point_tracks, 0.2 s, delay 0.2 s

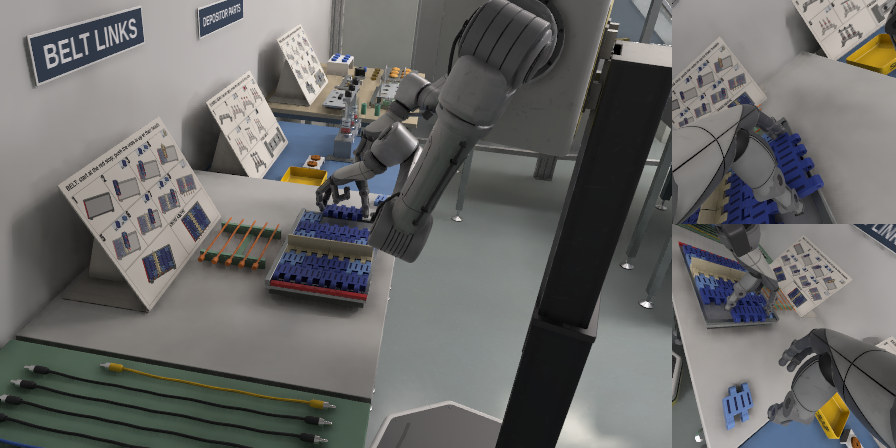R 114 -169 1592, -6 88 48, -91 15 -39, 61, tips 12 12 134, 26 89 136, 7 89 135, -11 43 71. L 21 -41 1443, -9 87 49, 98 16 -11, 96, tips 9 6 134, 26 -107 136, 7 -105 135, -11 -47 60. Base. Camera 729, 6 -87 -48
0: (379.5, 122.9, 1.535)
1: (387.6, 161.9, 1.608)
2: (362.6, 165.0, 1.576)
3: (0.012, 0.012, 0.134)
4: (0.026, 0.089, 0.136)
5: (0.007, 0.089, 0.135)
6: (-0.011, 0.043, 0.071)
10: (347.8, 164.5, 1.384)
11: (365.5, 210.8, 1.437)
12: (321.2, 203.6, 1.450)
13: (0.009, 0.006, 0.134)
14: (0.026, -0.107, 0.136)
15: (0.007, -0.105, 0.135)
16: (-0.011, -0.047, 0.060)
base: (0.000, 0.000, 0.000)

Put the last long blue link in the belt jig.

0: (379.5, 122.9, 1.534)
1: (387.7, 161.9, 1.608)
2: (362.5, 165.0, 1.576)
6: (-0.011, 0.044, 0.070)
10: (345.0, 169.1, 1.374)
11: (360.5, 213.6, 1.434)
12: (321.9, 207.4, 1.445)
13: (0.005, -0.004, 0.135)
14: (0.025, -0.105, 0.137)
15: (0.007, -0.098, 0.135)
